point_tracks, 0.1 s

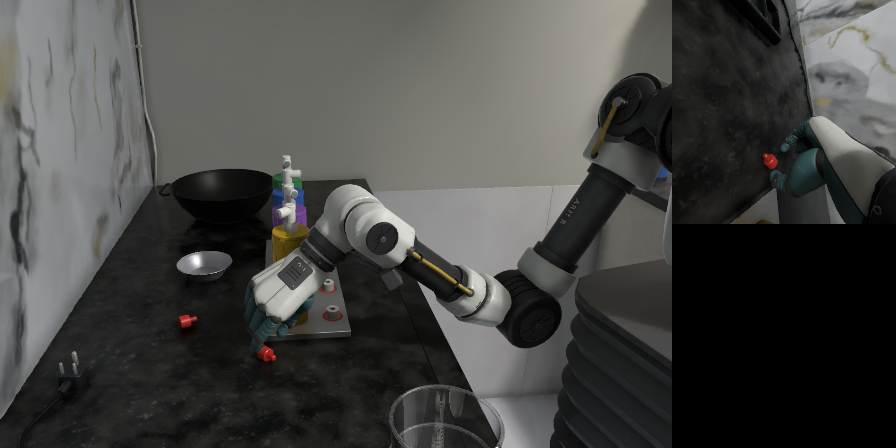R -96 167 819, -34 73 59, -63 29 -72, 19, tips 15 23 124, 16 70 125, 6 44 74, -10 40 66, -21 39 59. Base. Camera 503, 0 -93 -37
0: (293.9, 282.1, 0.748)
1: (279.0, 330.8, 0.833)
2: (260.1, 342.1, 0.805)
3: (0.015, 0.023, 0.124)
4: (0.016, 0.070, 0.125)
5: (0.006, 0.044, 0.074)
6: (-0.010, 0.040, 0.066)
7: (-0.021, 0.039, 0.059)
base: (0.000, 0.000, 0.000)

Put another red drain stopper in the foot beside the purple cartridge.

0: (290.4, 295.2, 0.759)
1: (274.6, 342.6, 0.843)
2: (257.8, 353.2, 0.817)
3: (0.015, 0.026, 0.124)
4: (0.015, 0.068, 0.125)
5: (0.006, 0.044, 0.075)
6: (-0.011, 0.040, 0.066)
